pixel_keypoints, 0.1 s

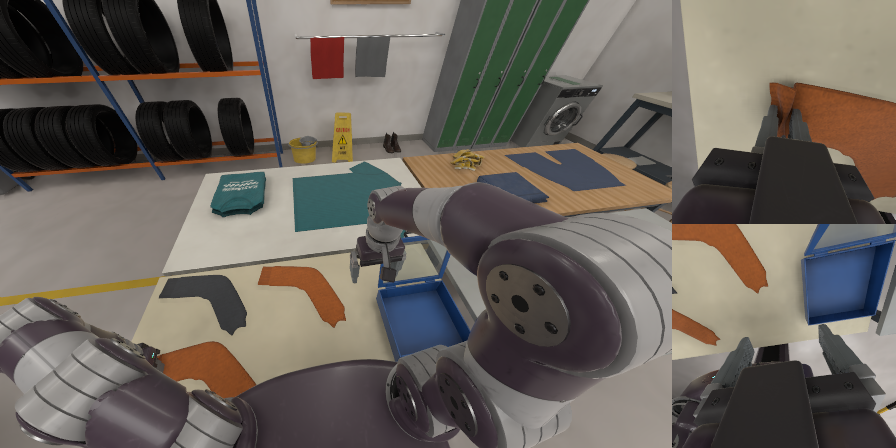R 97 124 566, 0 70 71, 98 -13 12, 94. L -578 466 715, -1 70 71, 96 -20 21, 20. Base. Camera 1652, 0 -70 -71

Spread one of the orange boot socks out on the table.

R544526500515577500558566500 L296701501325714499315718502
